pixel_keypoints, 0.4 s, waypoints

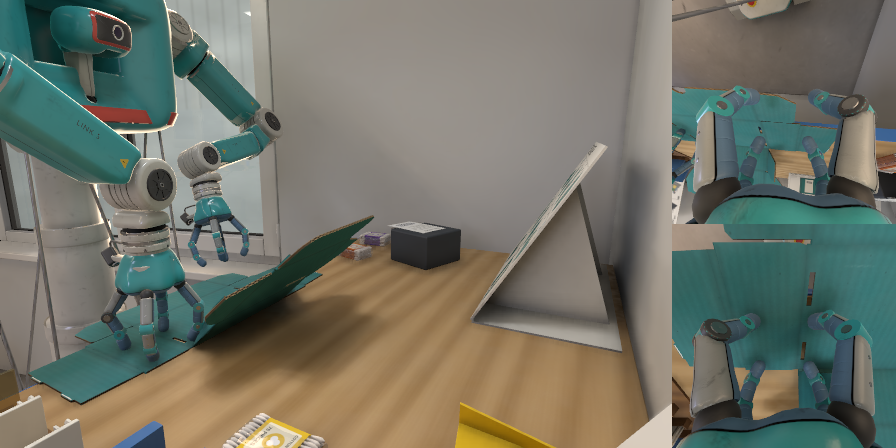R -248 158 563, 3 98 20, 97 -8 24, 72, tips 0 -42 123, 42 0 123, 0 44 123, -42 0 123. L -241 68 860, 26 96 -8, -20 13 97, 71, tips 0 42 123, 42 0 123, 0 -42 124, -42 0 123. Base. Camera 1057, -2 -98 -20

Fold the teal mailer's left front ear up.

R314554499285683499359669501t500500500i502500501m500504501r497500501 L359516578381590554374580563t500500500i500500500m500501500r500500500
